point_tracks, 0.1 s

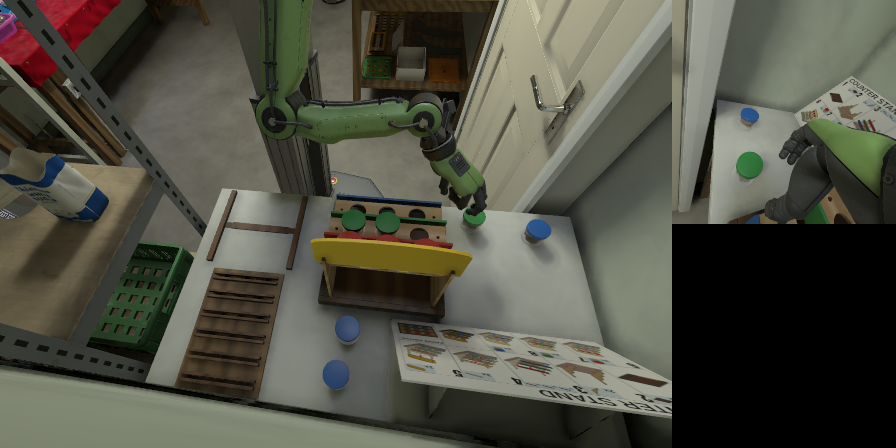R 276 -56 733, 15 50 85, 68 57 -46, 56, tips 15 11 125, 23 82 125, 7 82 126, -10 40 66. Base. Camera 741, -6 -52 -85
0: (468.3, 162.8, 0.631)
1: (443.3, 189.1, 0.750)
2: (472.3, 207.4, 0.716)
3: (0.015, 0.011, 0.125)
4: (0.023, 0.082, 0.125)
5: (0.007, 0.082, 0.126)
6: (-0.010, 0.040, 0.066)
base: (0.000, 0.000, 0.000)

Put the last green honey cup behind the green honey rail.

0: (474.8, 163.8, 0.643)
1: (448.0, 192.5, 0.760)
2: (479.2, 208.0, 0.726)
5: (0.007, 0.083, 0.126)
6: (-0.010, 0.041, 0.065)
